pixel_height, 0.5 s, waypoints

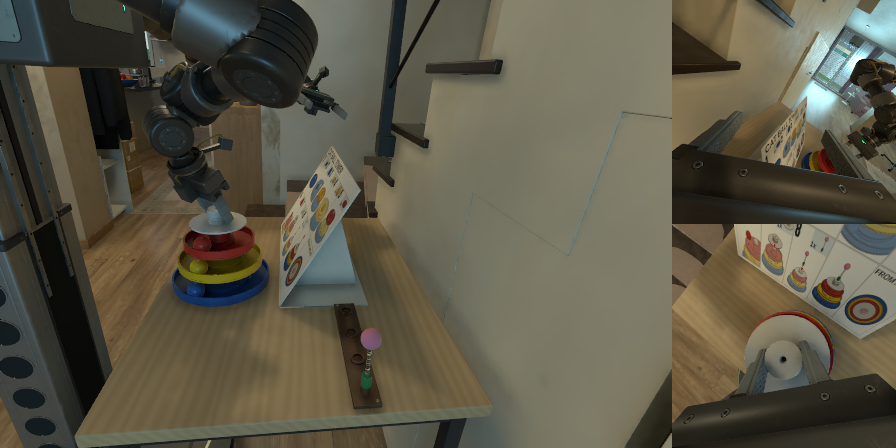R -237 295 696, 24 89 38, 84 1 -54, 43. L -21 97 1058, 44 23 -87, -84 -24 -49, 110. Camera 459, 3 40 92, 100 -6 0

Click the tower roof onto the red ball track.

R219221145500499500490 L326109362
